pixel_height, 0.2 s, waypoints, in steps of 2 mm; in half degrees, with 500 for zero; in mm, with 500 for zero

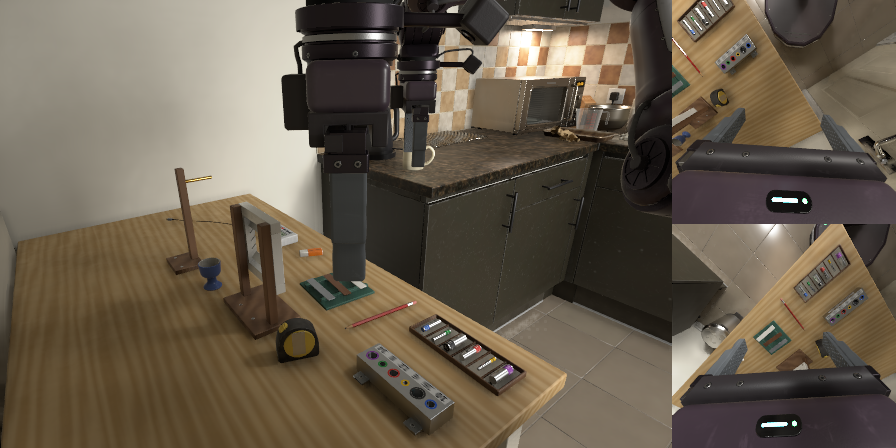R 136 149 702, 0 100 0, -5 0 -100, 110. L 9 119 287, 0 100 0, -5 0 -100, 110. Camera 1275, -1 38 93, 100 2 0

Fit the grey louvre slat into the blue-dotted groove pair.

R412162553500500500500 L350248568
